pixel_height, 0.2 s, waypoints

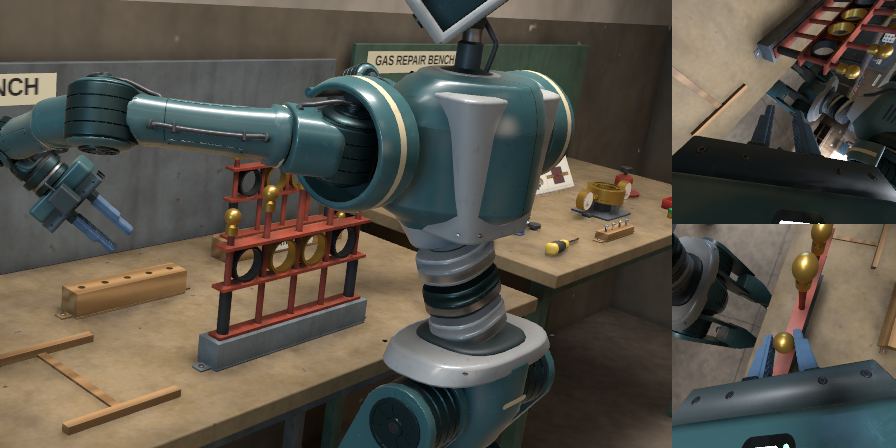R 46 409 1607, -13 82 -56, -97 0 22, 27. L -283 462 1340, 78 62 8, 62 -78 9, 26. Base. Camera 700, 3 29 96, 99 -12 0

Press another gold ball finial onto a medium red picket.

R334182291500500500521 L116234239500500500500 B500500500
